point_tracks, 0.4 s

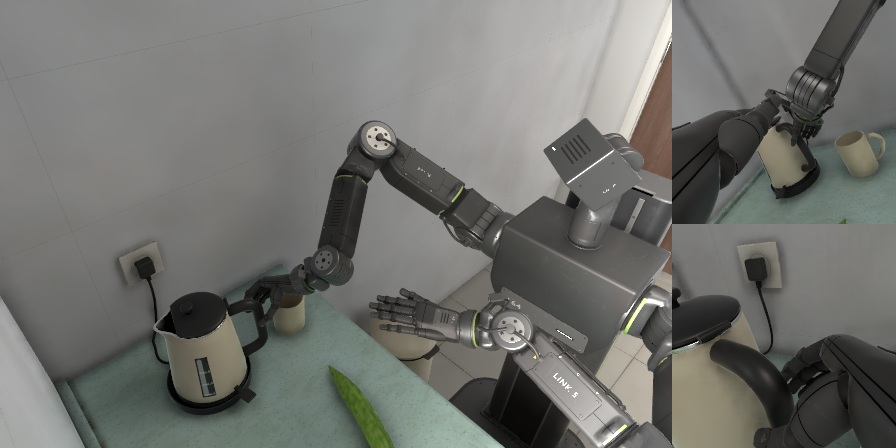R -172 191 1016, -52 86 -1, -71 -42 57, 42, tips 13 12 104, 18 67 105, 3 67 105, -10 67 103, -23 69 92. L 137 192 909, -45 41 79, 83 51 21, 23, tips 46 -87 62, 22 -118 84, 4 -127 89, -15 -122 82, -34 -103 72. Camera 923, 0 -79 -61
0: (283.2, 264.6, 1.017)
1: (263.0, 320.9, 0.999)
2: (245.2, 305.5, 1.034)
3: (0.013, 0.012, 0.104)
4: (0.018, 0.067, 0.105)
5: (0.003, 0.067, 0.105)
6: (-0.010, 0.067, 0.103)
7: (-0.023, 0.069, 0.092)
10: (447.1, 306.3, 0.814)
11: (415.8, 329.0, 0.914)
12: (397.8, 318.6, 0.905)
13: (0.046, -0.087, 0.062)
14: (0.022, -0.118, 0.084)
15: (0.004, -0.127, 0.089)
16: (-0.015, -0.122, 0.082)
17: (-0.034, -0.103, 0.072)

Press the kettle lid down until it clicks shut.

0: (262.9, 249.3, 1.058)
1: (250.5, 305.1, 1.035)
2: (229.5, 293.7, 1.062)
5: (0.003, 0.066, 0.105)
6: (-0.010, 0.067, 0.102)
10: (447.0, 305.9, 0.815)
11: (415.6, 328.5, 0.914)
12: (398.0, 318.4, 0.906)
13: (0.047, -0.087, 0.062)
14: (0.022, -0.119, 0.083)
15: (0.004, -0.129, 0.085)
